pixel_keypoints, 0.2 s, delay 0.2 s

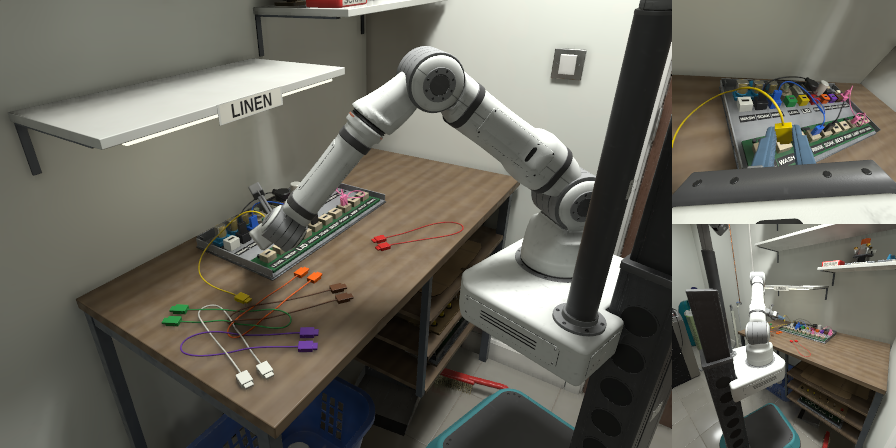R -151 2 1129, -24 -3 97, 78 -60 18, 21. Base. Camera 651, -4 -88 -47

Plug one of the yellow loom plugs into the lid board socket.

R455480553425475526432470529 B500500500
